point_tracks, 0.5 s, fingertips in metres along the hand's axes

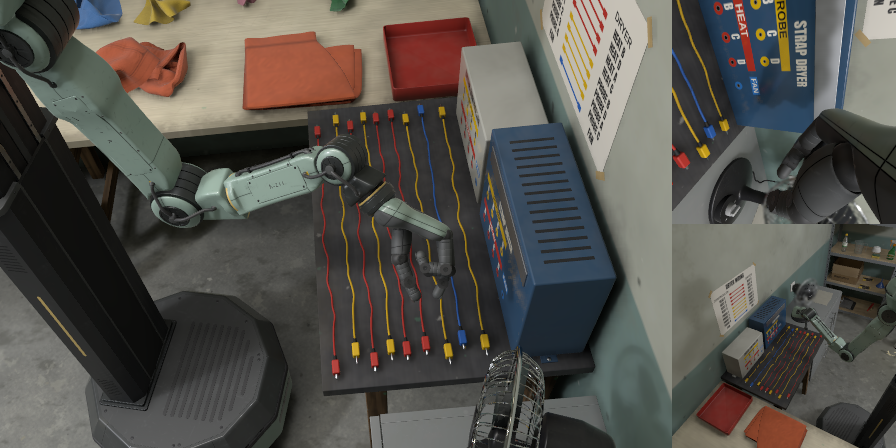R 153 111 1193, 9 99 6, 100 -9 -1, 8, tips 20 37 149, 21 75 150, 8 52 89, -13 49 79. Base. Camera 1222, -7 -59 -80
0: (419.9, 218.0, 1.186)
1: (417.5, 289.7, 1.193)
2: (433.8, 288.3, 1.193)
3 thumb: (0.020, 0.037, 0.149)
4 index: (0.021, 0.075, 0.150)
5 middle: (0.008, 0.052, 0.089)
6 ring: (-0.013, 0.049, 0.079)
base: (0.000, 0.000, 0.000)

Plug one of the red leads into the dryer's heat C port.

0: (419.3, 236.1, 1.228)
1: (417.0, 305.3, 1.235)
2: (432.8, 303.9, 1.235)
4 index: (0.021, 0.075, 0.151)
6 ring: (-0.013, 0.049, 0.080)
